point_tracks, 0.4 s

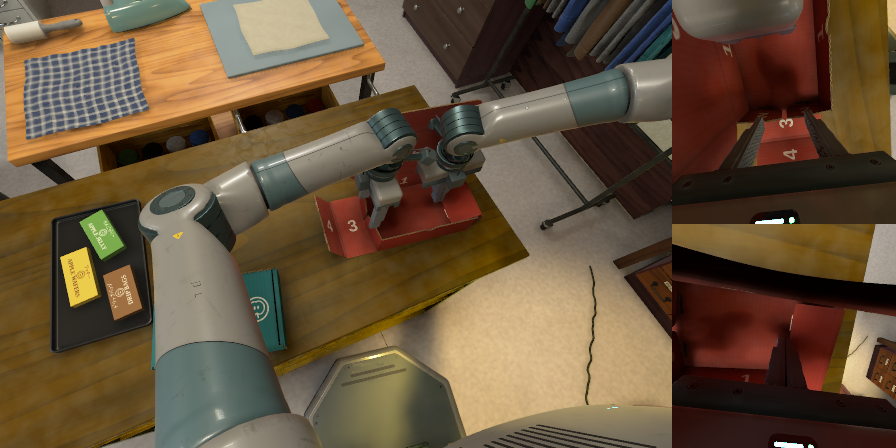R 252 -70 843, 11 37 92, 96 -29 1, 0. L 78 -36 794, -4 42 91, 26 88 -39, 69. Base. Camera 781, 5 -42 -91
0: (446.4, 169.9, 0.732)
1: (433.0, 196.1, 0.843)
2: (440.7, 193.7, 0.843)
10: (376.2, 180.3, 0.685)
11: (374.3, 224.4, 0.776)
12: (362.8, 191.6, 0.811)
base: (0.000, 0.000, 0.000)

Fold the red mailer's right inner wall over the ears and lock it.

0: (457.4, 161.1, 0.712)
1: (437.8, 190.5, 0.821)
2: (447.6, 188.0, 0.823)
10: (375.1, 184.0, 0.698)
11: (373.5, 227.7, 0.788)
12: (361.8, 195.0, 0.825)
base: (0.000, 0.000, -0.001)
